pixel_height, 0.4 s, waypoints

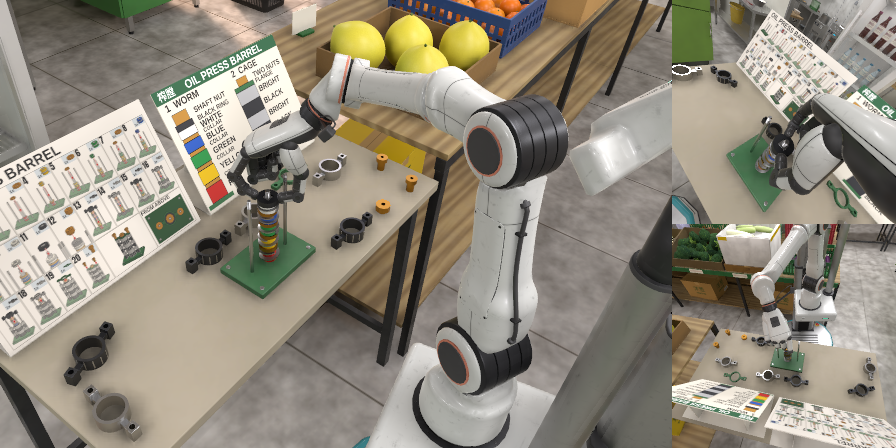R -89 786 928, -2 99 -16, -99 1 16, 21, tips 24 38 154, 25 96 156, 9 64 89, -15 61 80, -31 59 72. Base. Camera 959, 4 67 74, 100 -6 0

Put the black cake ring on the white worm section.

R268200173500500500504t500497500i500502500m500499500r500500500l501500501 B500500500
